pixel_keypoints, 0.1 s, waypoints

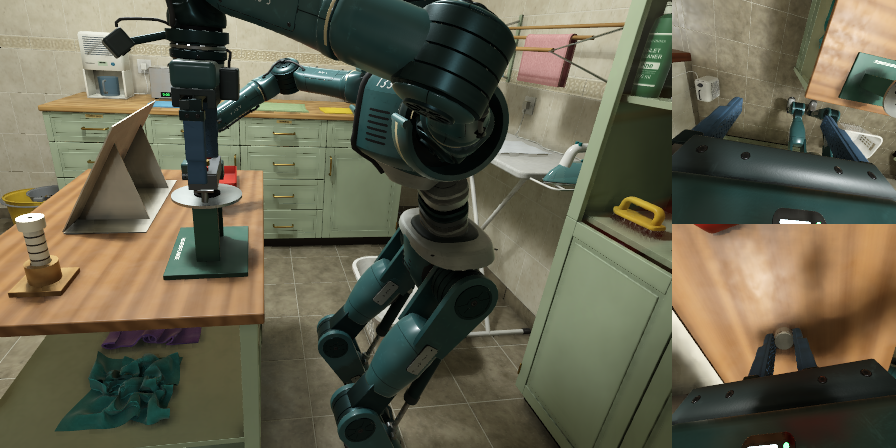R -379 -65 1215, -5 91 40, 98 -3 18, 25. L -168 -82 535, -7 92 40, -15 -40 90, 110. Base. Camera 469, 6 -91 -40

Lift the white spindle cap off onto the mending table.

R368408502367467504374467500 L362254499375385500361425500 B500500500
